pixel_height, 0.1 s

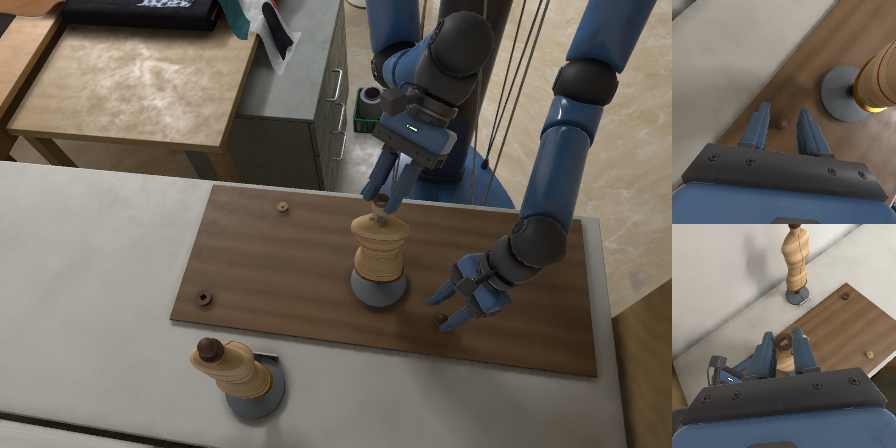R 29 571 351, -46 69 -57, -78 0 62, 25. L 136 820 262, -54 82 -21, -36 0 93, 39. Base. Camera 891, -6 88 48, 100 6 0

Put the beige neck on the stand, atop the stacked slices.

R381199316500500500494 L441312071 B500500500
